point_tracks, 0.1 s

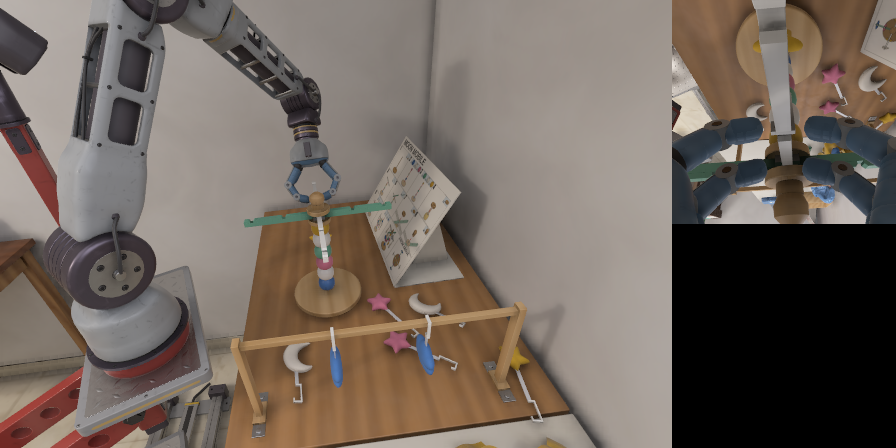R -48 -53 815, 15 99 3, 99 -15 1, 29, tips 19 -23 130, 18 23 130, -18 22 131, -18 -22 130. Base. Camera 1382, -8 -84 -53
0: (307.8, 151.5, 0.810)
1: (305.2, 202.6, 0.814)
2: (325.4, 199.6, 0.815)
3: (0.019, -0.023, 0.130)
4: (0.018, 0.023, 0.130)
5: (-0.018, 0.022, 0.131)
6: (-0.018, -0.022, 0.130)
base: (0.000, 0.000, 0.000)

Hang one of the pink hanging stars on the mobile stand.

0: (307.8, 151.5, 0.810)
1: (305.3, 202.6, 0.814)
2: (325.3, 199.6, 0.815)
3: (0.019, -0.022, 0.130)
5: (-0.018, 0.022, 0.130)
